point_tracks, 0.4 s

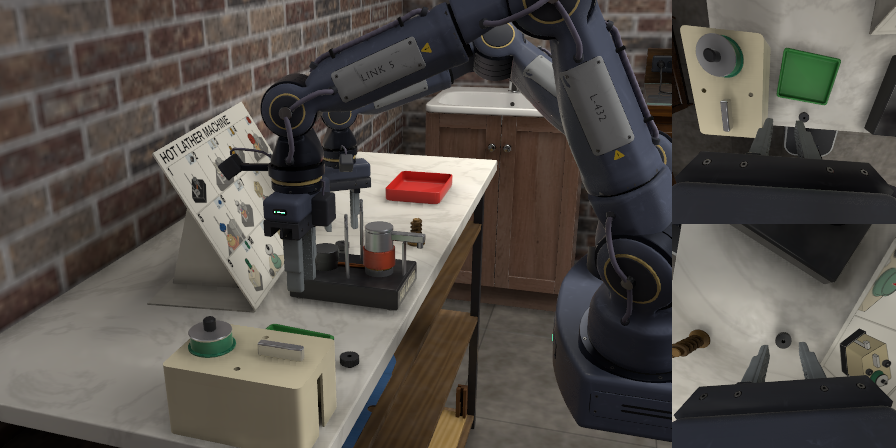R 10 -1 1466, 3 94 34, -97 11 -21, 41. L -45 67 982, 3 94 34, 33 -33 88, 30. Base. Camera 555, -3 -94 -34
0: (338.2, 162.4, 1.425)
1: (355.4, 220.5, 1.473)
2: (324.8, 224.0, 1.460)
10: (296.4, 186.7, 0.941)
11: (307.7, 267.5, 1.004)
12: (293.1, 282.7, 0.960)
base: (0.000, 0.000, 0.000)

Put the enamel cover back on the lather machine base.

0: (338.2, 162.4, 1.425)
1: (355.4, 220.5, 1.472)
2: (324.8, 224.0, 1.459)
10: (264.4, 206.5, 0.868)
11: (278.6, 292.8, 0.930)
12: (261.0, 310.3, 0.886)
